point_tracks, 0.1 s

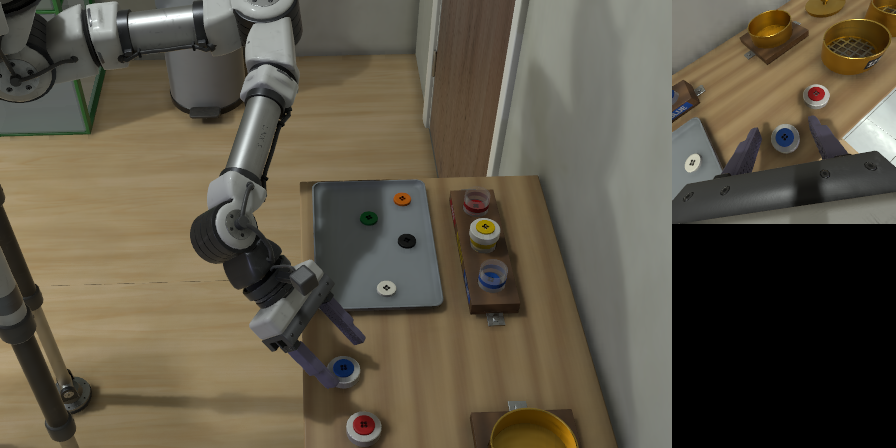R 7 171 1134, 64 72 26, -46 64 -62, 66. Base. Camera 975, 0 -70 -72
0: (278.8, 290.6, 1.103)
1: (355.3, 332.0, 1.161)
2: (324.8, 380.7, 1.108)
base: (0.000, 0.000, 0.000)

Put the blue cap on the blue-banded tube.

0: (280.3, 296.9, 1.116)
1: (355.8, 337.5, 1.174)
2: (325.7, 385.9, 1.122)
